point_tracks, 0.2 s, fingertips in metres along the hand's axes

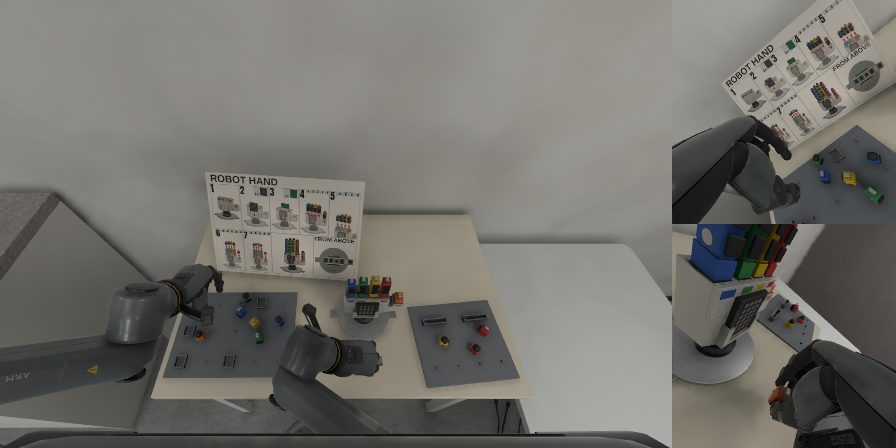R 50 319 694, 0 61 80, 100 -6 5, 18, tips 17 30 123, 25 65 124, 6 64 124, -13 41 62. L -275 164 658, 0 61 79, 0 79 -61, 18, tips 17 -22 123, 26 -71 125, 6 -44 75, -13 -40 67. Base. Head 0 53. Camera 800, 0 -61 -79
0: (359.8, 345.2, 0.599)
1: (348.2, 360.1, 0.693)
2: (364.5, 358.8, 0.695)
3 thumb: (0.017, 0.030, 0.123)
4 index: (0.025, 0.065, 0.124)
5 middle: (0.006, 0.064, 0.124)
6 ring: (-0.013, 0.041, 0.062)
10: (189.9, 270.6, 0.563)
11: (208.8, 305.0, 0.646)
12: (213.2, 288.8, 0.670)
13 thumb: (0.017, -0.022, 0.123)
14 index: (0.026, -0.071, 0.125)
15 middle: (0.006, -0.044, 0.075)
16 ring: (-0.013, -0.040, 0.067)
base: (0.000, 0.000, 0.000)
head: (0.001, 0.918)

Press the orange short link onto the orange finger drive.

0: (369.2, 328.8, 0.573)
1: (359.3, 347.6, 0.666)
2: (369.1, 344.2, 0.671)
3 thumb: (0.018, 0.041, 0.121)
4 index: (0.024, 0.059, 0.123)
5 middle: (0.006, 0.058, 0.122)
6 ring: (-0.013, 0.041, 0.059)
10: (190.1, 270.7, 0.563)
11: (208.9, 305.2, 0.646)
12: (213.4, 288.8, 0.669)
13 thumb: (0.017, -0.022, 0.124)
14 index: (0.026, -0.072, 0.125)
